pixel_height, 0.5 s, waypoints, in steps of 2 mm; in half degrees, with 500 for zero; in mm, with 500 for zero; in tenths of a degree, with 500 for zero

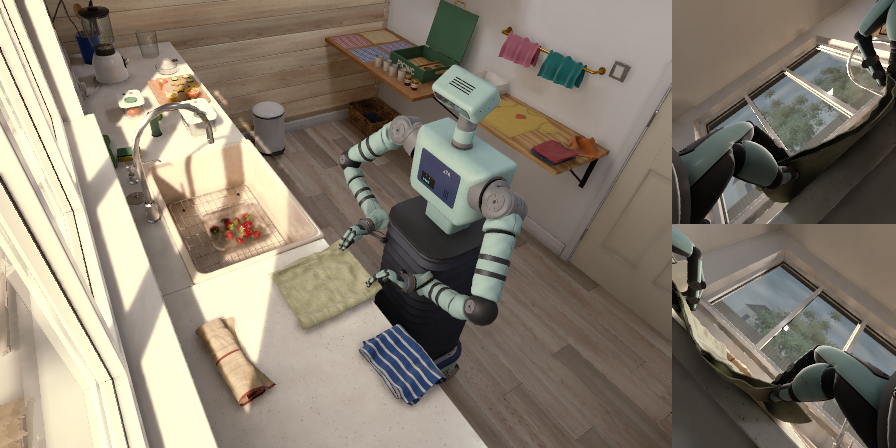R 88 1124 1118, -61 52 -60, -38 -85 -36, 0, tips 13 34 106, 19 44 106, 6 43 107. L 175 1126 956, -91 34 -23, 33 94 9, 0, tips 13 -31 105, 18 -42 105, 6 -41 106. Base. Camera 2063, 4 67 74, 100 -6 0

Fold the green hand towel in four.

R341245474513504487500t502527489i497482492m499491495 L369281474508496468500t503476489i498516492m498508496 B500500500
